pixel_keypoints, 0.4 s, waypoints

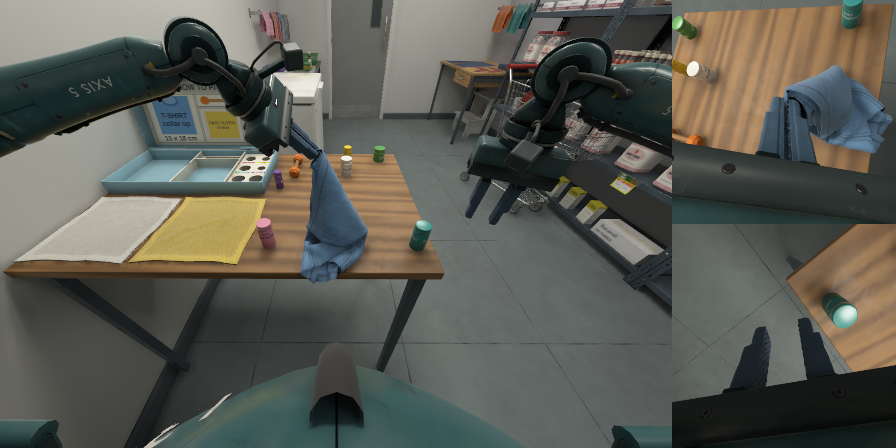R 259 -19 396, -5 76 65, -91 -30 28, 28. L -48 -140 425, 57 32 76, 0 92 -39, 2. Base. Head 0 42. Camera 409, 0 -74 -67

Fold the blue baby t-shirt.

R690368469 L420305471474387474474369480 B500500500
